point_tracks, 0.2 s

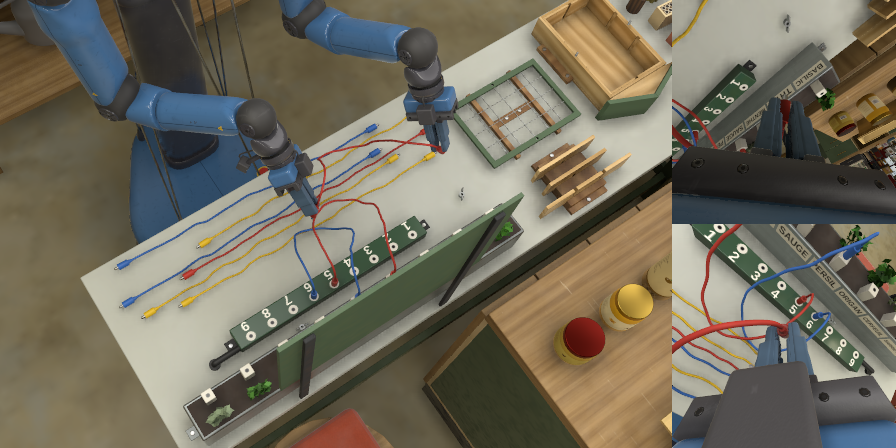R -52 -36 1570, 43 72 55, -12 65 -75, 12. L 213 -165 1597, 27 74 62, 91 3 -42, 12. Base. Camera 1620, 6 -37 -93
0: (281.5, 159.8, 1.504)
1: (310.5, 200.3, 1.582)
2: (308.1, 210.1, 1.558)
10: (427.5, 93.2, 1.522)
11: (446.3, 142.3, 1.590)
12: (431.5, 142.5, 1.603)
base: (0.000, 0.000, 0.000)

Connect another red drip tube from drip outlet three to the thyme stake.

0: (297.0, 161.8, 1.503)
1: (326.5, 202.1, 1.578)
2: (324.3, 208.8, 1.564)
10: (437.9, 101.3, 1.502)
11: (451.0, 152.5, 1.570)
12: (441.1, 153.1, 1.576)
